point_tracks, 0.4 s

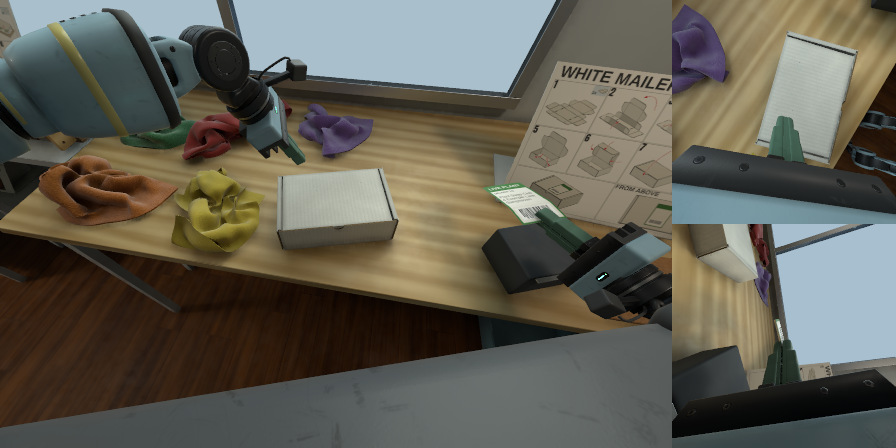R 337 -10 425, -41 -68 61, -4 -65 -75, 0. L -74 -131 513, 41 41 82, 17 84 -51, 0. Base. Camera 1282, 0 -58 -81
0: (623.8, 277.1, 0.352)
1: (540.4, 221.2, 0.433)
2: (547.4, 212.8, 0.417)
10: (256.9, 109.0, 0.415)
11: (297.6, 159.5, 0.508)
12: (296.6, 152.1, 0.518)
base: (0.000, 0.000, 0.000)

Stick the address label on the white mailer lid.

0: (534.4, 225.8, 0.396)
1: (474.4, 184.3, 0.478)
2: (478.4, 175.4, 0.463)
10: (256.8, 109.2, 0.416)
11: (297.6, 159.6, 0.508)
12: (296.6, 152.2, 0.519)
